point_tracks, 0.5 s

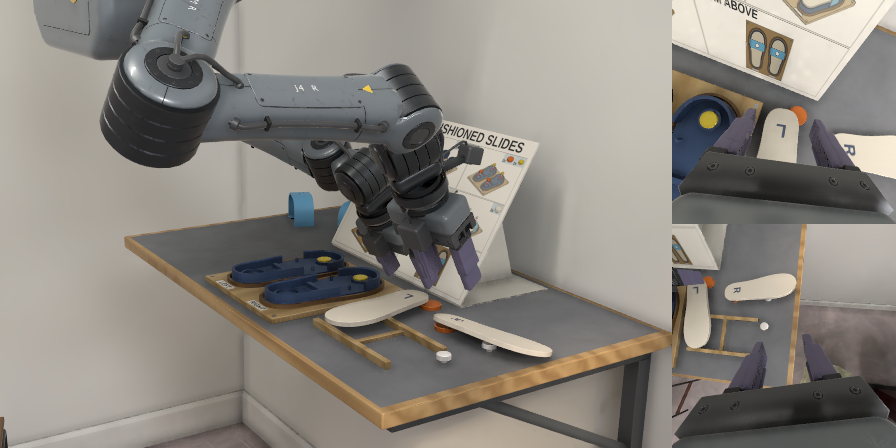R 150 62 1273, 34 74 58, 73 18 -66, 52. L 122 78 1607, 39 73 57, 67 20 -71, 76. Base. Camera 1361, 1 -96 -26
0: (424.3, 200.5, 1.203)
1: (428.6, 264.6, 1.296)
2: (473.0, 276.4, 1.249)
10: (383.0, 217.5, 1.539)
11: (430.8, 277.8, 1.573)
12: (388.2, 264.0, 1.641)
base: (0.000, 0.000, 0.000)

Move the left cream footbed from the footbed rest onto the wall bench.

0: (424.4, 200.5, 1.203)
1: (428.6, 264.5, 1.296)
2: (473.0, 276.4, 1.249)
10: (382.6, 235.9, 1.547)
11: (430.2, 295.4, 1.581)
12: (387.9, 281.0, 1.649)
